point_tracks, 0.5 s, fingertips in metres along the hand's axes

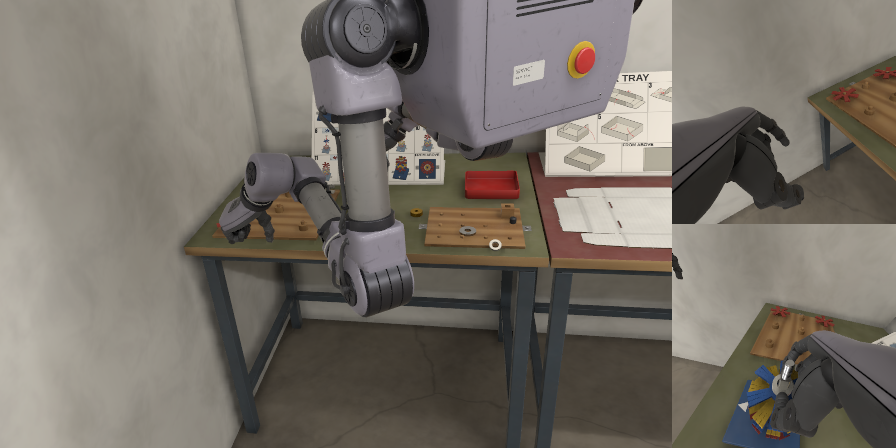R 87 -107 1434, -2 100 9, -92 -5 39, 12, tips 15 27 108, 22 63 110, 5 45 63, -12 43 56, -28 40 51. L -178 27 1170, 21 68 70, 95 2 -31, 37, tips 15 -11 124, 24 -82 126, 5 -43 74, -11 -40 66, -27 -38 60. Base. Camera 1494, -10 -88 -47
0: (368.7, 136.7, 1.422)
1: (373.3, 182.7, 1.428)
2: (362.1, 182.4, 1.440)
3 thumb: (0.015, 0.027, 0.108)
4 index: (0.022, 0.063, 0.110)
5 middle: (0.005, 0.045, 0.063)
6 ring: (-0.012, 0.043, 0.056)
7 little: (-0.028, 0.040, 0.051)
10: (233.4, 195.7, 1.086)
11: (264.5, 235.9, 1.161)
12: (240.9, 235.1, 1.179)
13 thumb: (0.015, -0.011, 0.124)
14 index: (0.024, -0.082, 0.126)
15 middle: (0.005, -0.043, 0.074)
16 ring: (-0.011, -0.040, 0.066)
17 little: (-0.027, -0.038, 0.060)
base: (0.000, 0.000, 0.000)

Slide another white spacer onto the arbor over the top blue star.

0: (369.3, 126.4, 1.431)
1: (374.9, 172.1, 1.435)
2: (361.7, 171.9, 1.450)
3 thumb: (0.015, 0.022, 0.109)
4 index: (0.022, 0.067, 0.110)
7 little: (-0.027, 0.040, 0.051)
10: (233.4, 195.6, 1.086)
11: (264.4, 235.9, 1.161)
12: (240.8, 235.0, 1.179)
13 thumb: (0.015, -0.010, 0.124)
15 middle: (0.005, -0.043, 0.073)
